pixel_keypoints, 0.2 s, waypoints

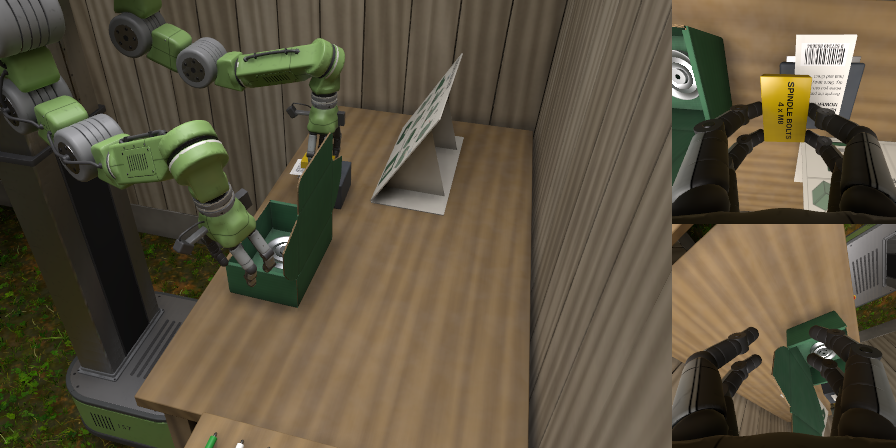R -158 67 967, 16 66 74, -74 -42 53, 56, tips 18 -36 146, 18 36 146, -18 36 147, -18 -36 146. L -28 -154 1377, -1 81 59, 26 -57 78, 43, tips 18 30 147, 18 -29 146, -18 -28 147, -18 31 147. Base. Camera 1640, 0 -79 -61

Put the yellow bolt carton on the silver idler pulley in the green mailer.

R387487500424573499393541501t500500500i500500500m500500500r500500499 L475353468478414465472429473t500491498i500511498m500512498r500488498 B500500500
